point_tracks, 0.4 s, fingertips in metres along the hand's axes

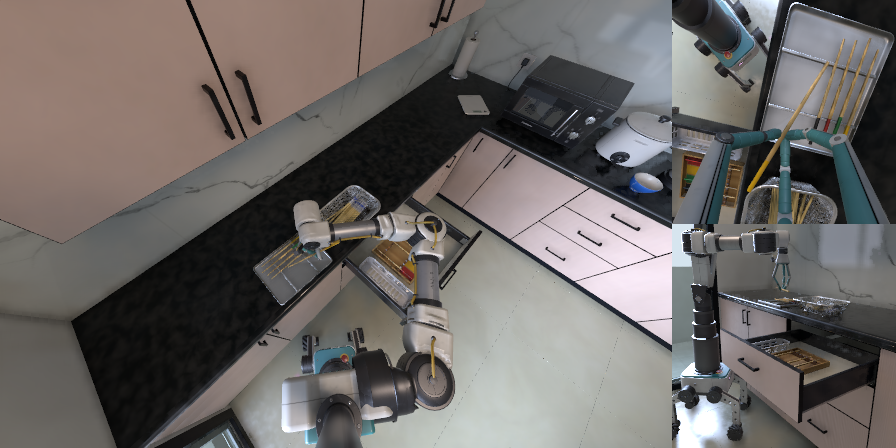R -87 119 926, 0 50 87, -48 -76 43, 4, tips 0 -10 199, 6 5 198, -5 5 198. Base. Camera 1163, 0 -50 -87
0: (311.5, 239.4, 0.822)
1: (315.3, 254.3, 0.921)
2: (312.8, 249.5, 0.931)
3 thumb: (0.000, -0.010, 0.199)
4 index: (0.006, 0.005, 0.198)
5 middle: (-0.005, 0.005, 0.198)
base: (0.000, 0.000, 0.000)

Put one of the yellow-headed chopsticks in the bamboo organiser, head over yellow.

0: (342.8, 233.7, 0.833)
1: (342.6, 249.0, 0.932)
2: (341.7, 244.7, 0.942)
3 thumb: (0.000, -0.004, 0.197)
4 index: (0.002, 0.001, 0.196)
5 middle: (-0.001, 0.001, 0.196)
